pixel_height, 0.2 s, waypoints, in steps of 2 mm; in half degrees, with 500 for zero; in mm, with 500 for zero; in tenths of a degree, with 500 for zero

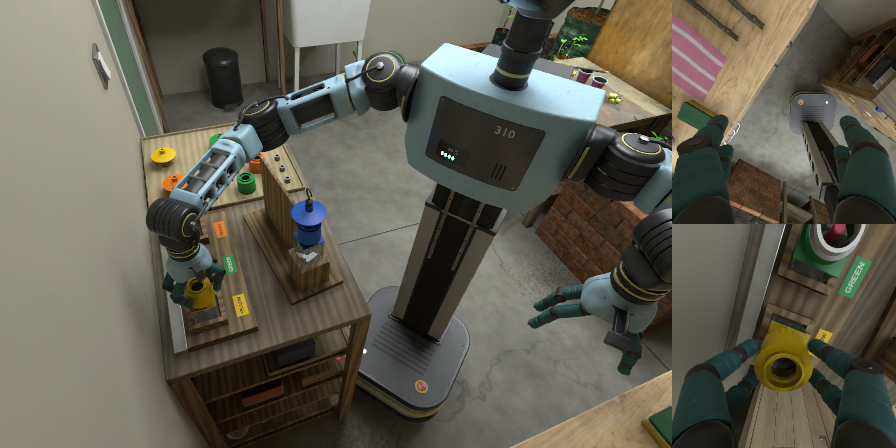R -259 752 484, 0 100 0, 74 0 67, 50, tips 19 -33 130, 19 33 131, -19 33 131, -19 -33 131. L 413 555 294, 0 100 0, -84 0 54, 112, tips 19 66 131, 19 -66 131, -19 -66 131, -19 66 131. Base. Camera 1708, 4 74 68, 100 -5 0

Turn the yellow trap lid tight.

R197288478500423500501t500501500i500500500m500500500r500500500 B500500500
